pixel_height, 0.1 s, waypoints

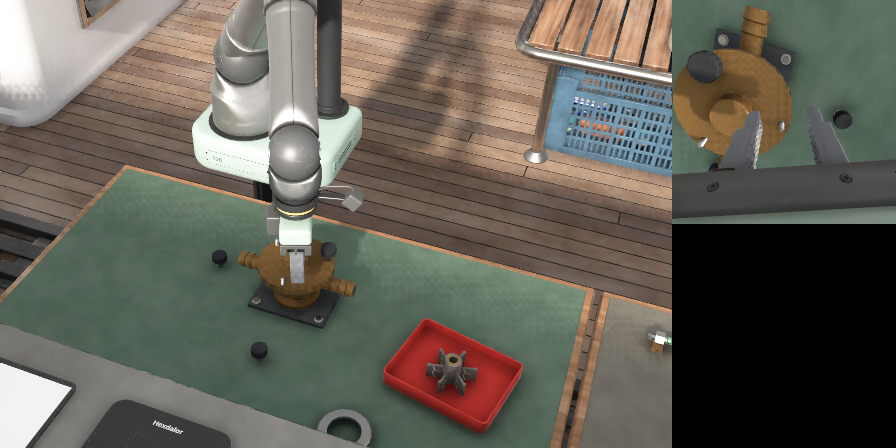R -51 949 976, 0 100 0, 1 0 -100, 40. Camera 1081, 1 66 75, 100 -1 0

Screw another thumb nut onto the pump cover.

R268300109499408500500
